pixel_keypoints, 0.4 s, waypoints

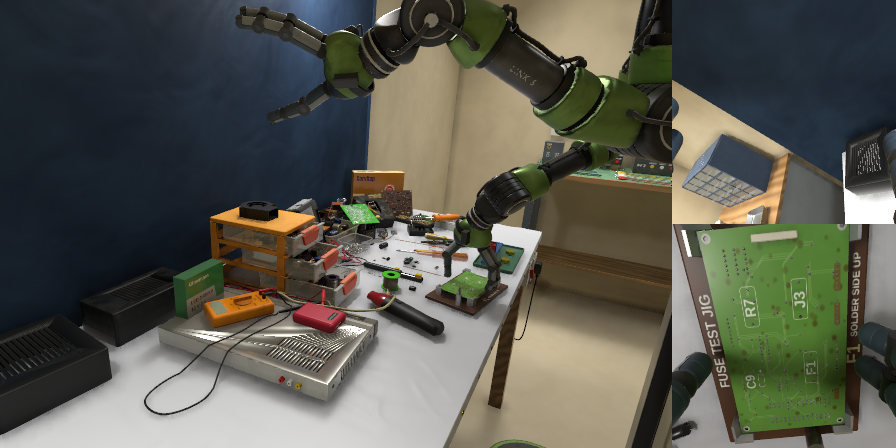R 327 133 1055, 2 95 32, 74 20 -64, 93, tips 0 -56 146, 12 55 146, -12 54 146. L -99 -210 592, -99 1 15, 12 64 76, 126, tips 0 75 145, 12 -74 147, -12 -74 147. Base. Camera 475, 3 -95 -30

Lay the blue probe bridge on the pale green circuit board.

R653474523632534519649551525t500520500i500480500m500480500 L514263501 B500500500
